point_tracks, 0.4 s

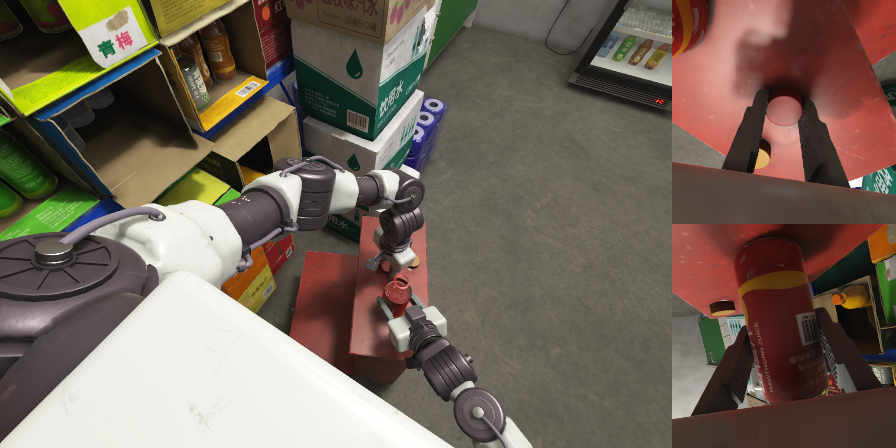R 135 171 771, -28 -40 88, -95 26 -18, 59. L 138 120 881, 0 57 82, -49 -72 49, 31. Camera 1297, 0 -56 -83
0: (417.5, 330.0, 0.666)
1: (407.5, 290.2, 0.778)
2: (376.7, 300.5, 0.764)
10: (392.7, 244.9, 0.782)
11: (380.8, 260.3, 0.893)
12: (391.5, 275.1, 0.868)

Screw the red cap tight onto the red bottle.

0: (417.6, 330.2, 0.665)
1: (405.8, 291.0, 0.777)
2: (378.8, 300.0, 0.764)
10: (393.4, 243.0, 0.773)
11: (384.6, 263.2, 0.877)
12: (388.9, 269.0, 0.867)
